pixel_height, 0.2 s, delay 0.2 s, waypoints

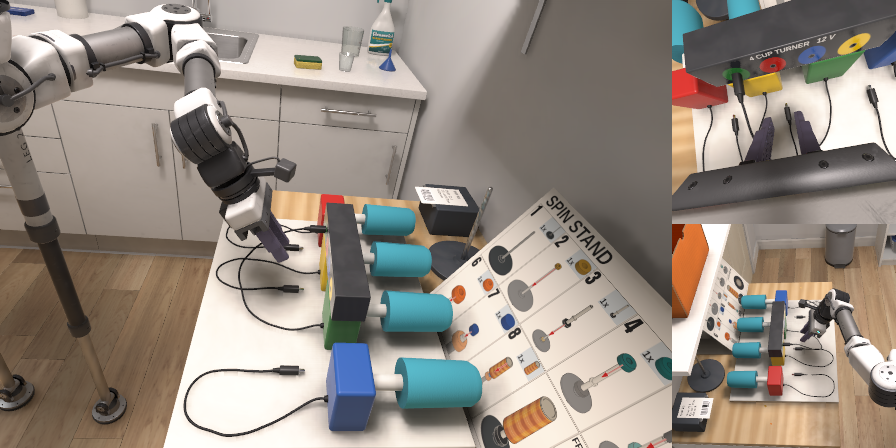R -37 435 545, 52 85 4, 7 0 -100, 30. Camera 553, 7 57 82, 99 -13 0

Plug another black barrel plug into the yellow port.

R282274056500499500500
